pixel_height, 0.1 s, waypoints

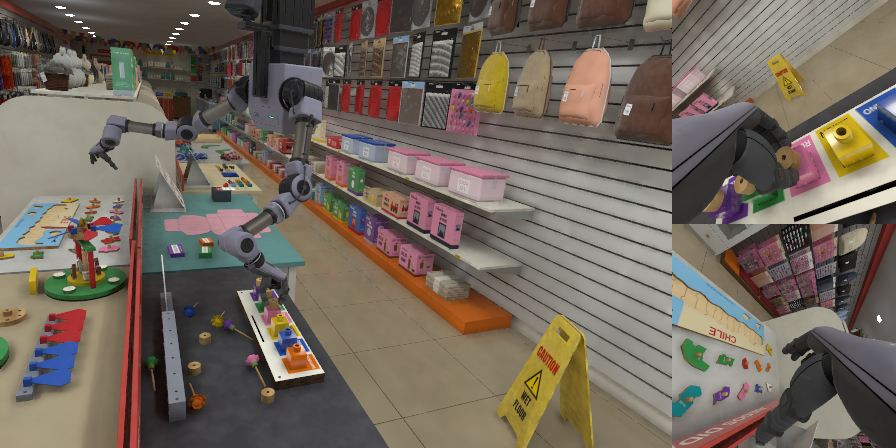R -1062 417 2096, 0 82 58, -96 -16 24, 96, tips 15 -12 123, 26 105 124, 5 106 125, -16 106 122, -40 102 103. L -147 651 1284, 0 100 0, -88 0 -48, 30, tips 15 -24 125, 22 -68 126, 5 -69 125, -11 -40 66, -27 -38 59. Base. Camera 745, 2 28 96, 100 -8 0

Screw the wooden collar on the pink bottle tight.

R103163329499499500500 L272300093500553500482t502482494i499510497m500508497r500500498l500500498 B500500500
